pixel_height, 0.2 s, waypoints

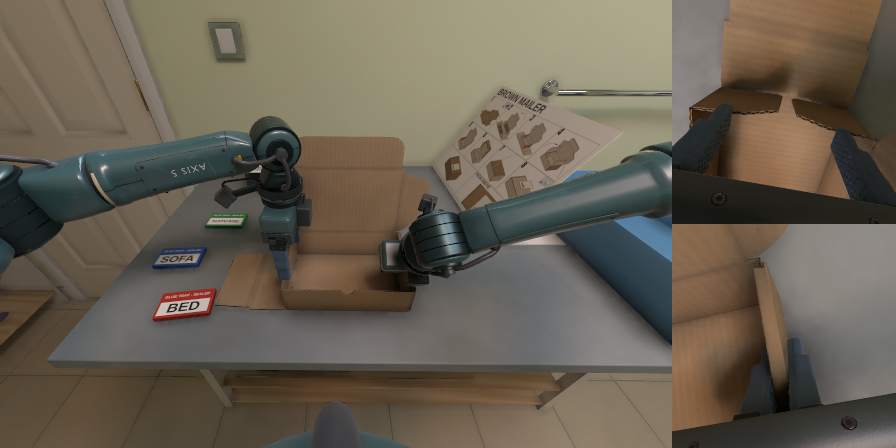R 131 386 362, 2 82 57, 100 -1 -2, 9. L -86 341 351, -1 100 0, 6 0 100, 85. Base. Head 0 38. Camera 415, 0 61 79, 100 0 0

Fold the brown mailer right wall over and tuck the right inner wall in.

R400269017504500499499 L282245095499502500497 B500500500
